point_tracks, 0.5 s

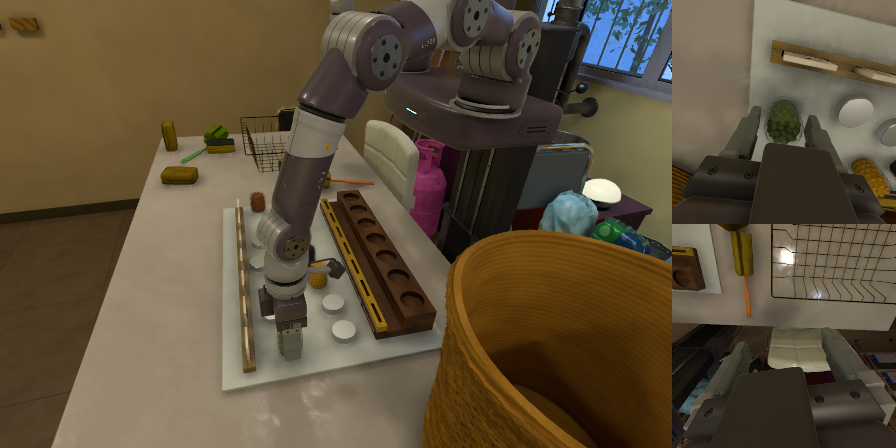R 11 -507 1208, -3 85 53, -47 -48 74, 94. L -83 205 668, -3 84 54, -25 -53 81, 59. Base. Camera 582, 3 -84 -54
0: (339.9, 25.6, 1.144)
1: (347.0, 70.4, 1.166)
2: (330.3, 64.3, 1.250)
10: (286.0, 286.7, 0.603)
11: (285.6, 320.4, 0.700)
12: (292.1, 354.6, 0.636)
base: (0.000, 0.000, 0.000)

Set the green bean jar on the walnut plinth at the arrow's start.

0: (339.9, 25.7, 1.145)
1: (347.1, 70.4, 1.166)
2: (330.3, 64.3, 1.250)
10: (286.6, 286.8, 0.604)
11: (286.2, 323.7, 0.694)
12: (291.4, 350.9, 0.643)
